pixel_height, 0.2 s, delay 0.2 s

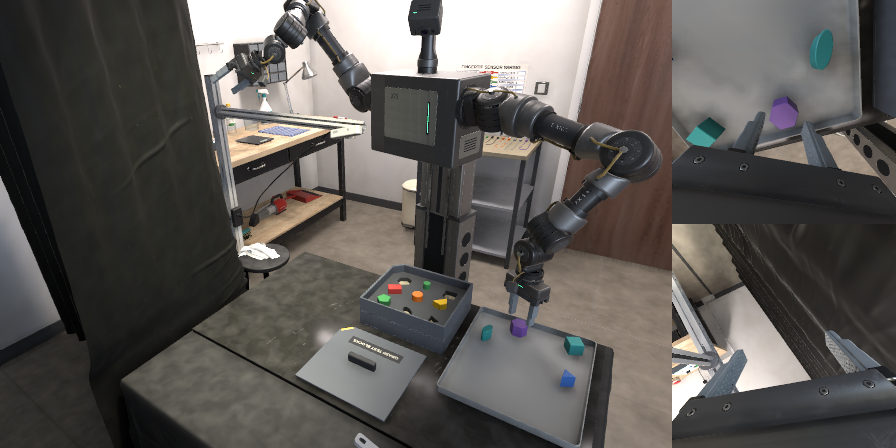R -380 158 1455, -86 50 7, -31 -41 -86, 110. L 492 751 935, 0 100 0, -43 0 90, 52. Base. Camera 815, -2 43 90, 100 4 0

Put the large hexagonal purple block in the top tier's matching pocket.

R224084657 L519320046500500500500 B500500500
